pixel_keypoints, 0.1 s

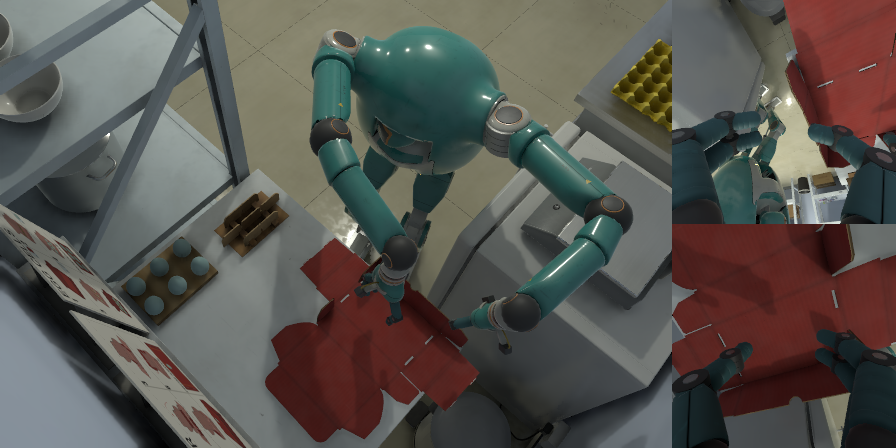R 104 190 1350, -10 56 82, -46 -76 46, 70, tips 0 -44 144, 12 43 145, -12 43 145. L 310 216 1322, -18 20 96, -95 23 -23, 46, tips 0 33 130, 12 -31 131, -12 -30 131. Base. Camera 1376, 4 -45 -89

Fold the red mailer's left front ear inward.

R553595507554649512530611502t500500499i500500500m500499500 L674625521638636518655622518t500488498i500511496m500510496 B500500500
